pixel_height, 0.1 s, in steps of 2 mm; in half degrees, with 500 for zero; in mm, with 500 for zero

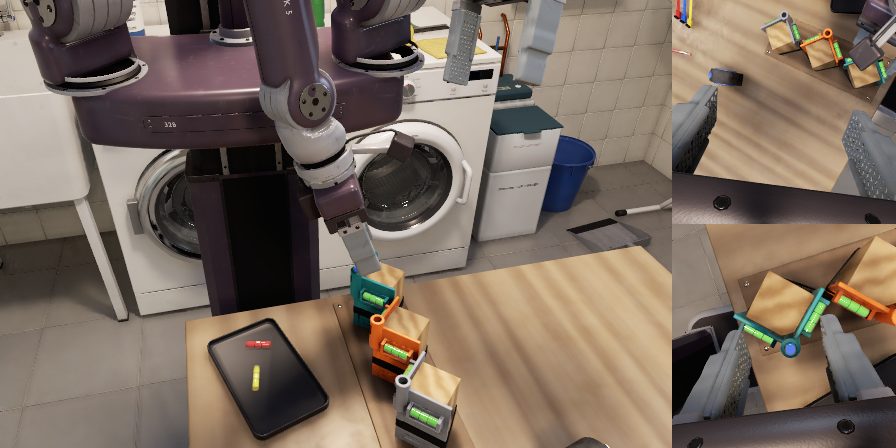R 35 447 567, 34 94 3, 12 -1 -99, 53. L 154 206 547, -16 88 -44, -45 33 83, 94. Camera 1434, 0 58 81, 100 0 0

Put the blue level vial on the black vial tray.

R363248493500499500489 L489071614500500500500
